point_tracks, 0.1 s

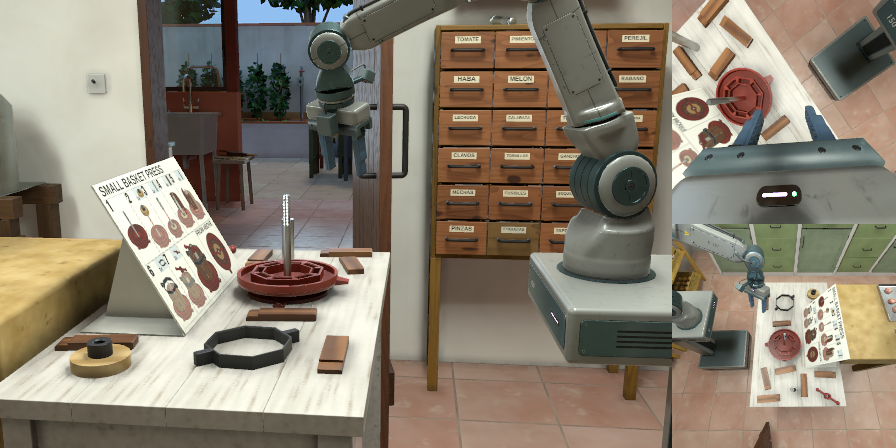R 18 -108 1334, 13 87 48, 79 20 -57, 60. Base. Camera 456, 0 -98 -21
0: (336.0, 102.8, 1.276)
1: (327.4, 161.2, 1.357)
2: (362.2, 167.7, 1.311)
base: (0.000, 0.000, 0.000)

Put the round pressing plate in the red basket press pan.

0: (314.8, 115.2, 1.264)
1: (303.9, 176.8, 1.333)
2: (336.0, 184.1, 1.282)
